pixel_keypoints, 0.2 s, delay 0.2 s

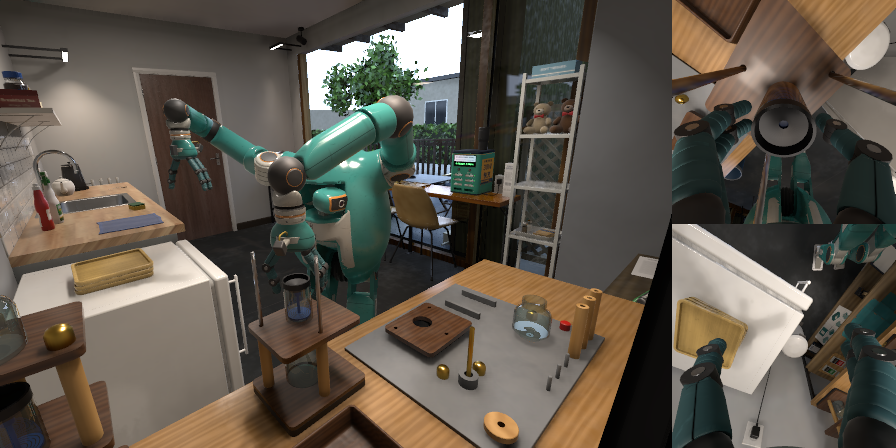R -489 -129 1079, 4 96 28, 95 6 -32, 126, tips 0 -75 146, 12 74 147, -12 74 147. L -82 134 675, 4 96 28, -97 -2 23, 71, tips 0 45 145, 12 -43 147, -12 -43 147. Base. Camera 1315, -5 -96 -28

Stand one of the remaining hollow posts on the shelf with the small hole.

L453480480437563483481567480t500500500i500499500m500499500 B500500500
